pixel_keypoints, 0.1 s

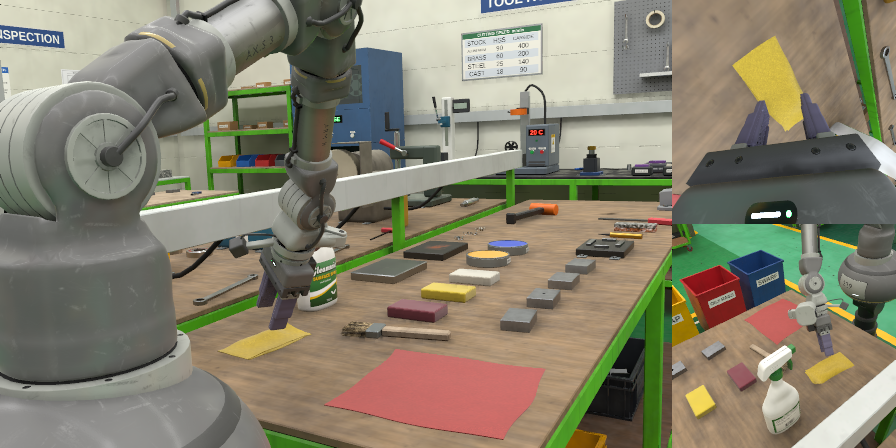R -108 148 1108, -29 81 51, -45 -59 68, 46. Camera 1213, -5 -99 -14

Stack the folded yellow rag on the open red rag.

R443538499438646490428607501
